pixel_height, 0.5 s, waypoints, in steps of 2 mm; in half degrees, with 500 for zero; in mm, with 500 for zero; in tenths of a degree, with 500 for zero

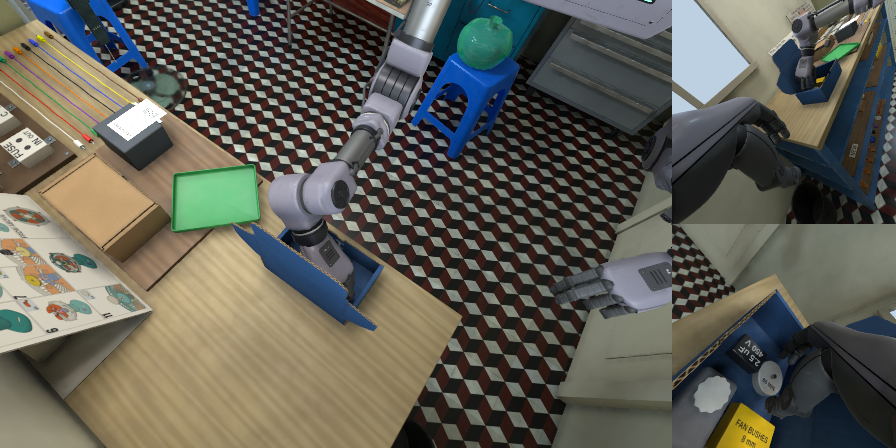R 19 665 192, -17 95 -24, 82 0 -58, 59, tips 15 10 124, 24 83 126, 5 84 125, -11 40 66, -27 38 60. L 444 532 148, -25 97 -6, 94 25 23, 45, tips 15 -17 124, 23 -77 125, 5 -77 125, -11 -40 66, -27 -38 59. Base. Camera 1506, 5 89 45, 100 -6 0

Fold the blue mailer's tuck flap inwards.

R339255457508500494499t500500500i500500500m500499500r500500500l500500500 L571290487500500500501t500500500i500499500m500499500r500499499l500500500
